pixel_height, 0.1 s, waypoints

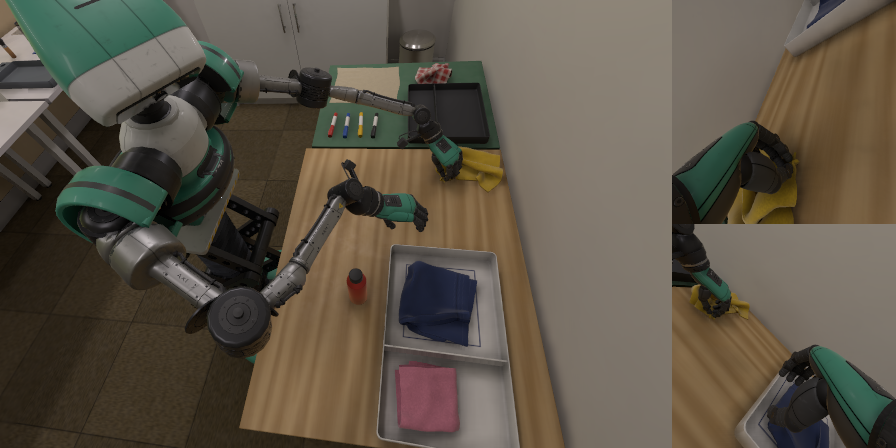R 101 719 492, 20 98 3, 97 -20 14, 45, tips 15 17 125, 21 76 125, 4 76 126, -12 77 122, -27 79 109. L 273 859 766, 16 99 5, -61 6 79, 0, tips 16 -43 122, 21 -59 125, 4 -56 125, -13 -53 121, -27 -55 109. Base. Camera 876, -8 82 57, 99 10 0

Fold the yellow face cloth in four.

R403221157499501501501t500500500i500500500m500500500r500500500l500500500 L443175011501500500501t501491497i499508497m500503499r500500500l500500500 B500500500
